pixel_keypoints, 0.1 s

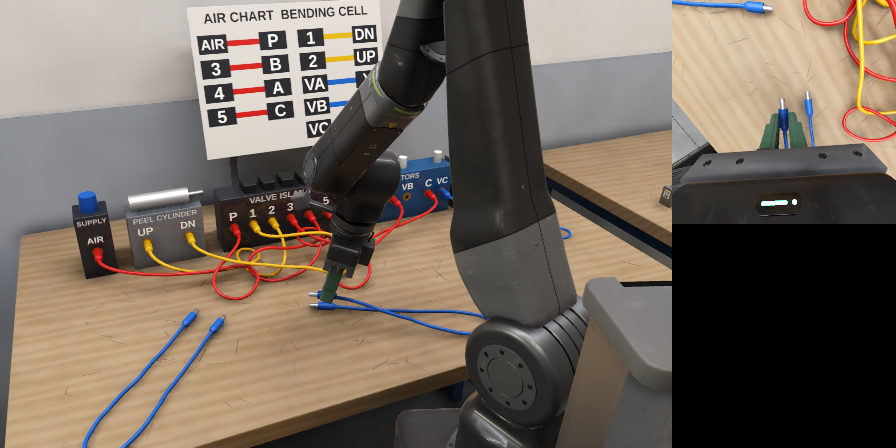R -12 111 990, -27 83 48, 12 -47 88, 12. Base. Camera 642, 2 -88 -48

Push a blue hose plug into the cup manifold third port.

R531475510508568518511559507 B500500500
